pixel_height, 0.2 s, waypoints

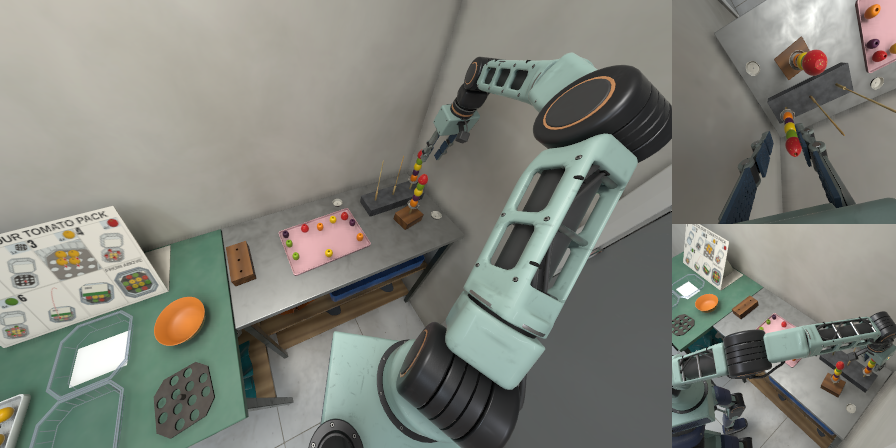R 338 475 672, -5 97 26, -98 1 -20, 41. Camera 716, 0 79 61, 100 0 0

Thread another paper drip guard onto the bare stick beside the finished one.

R435168201499521501515
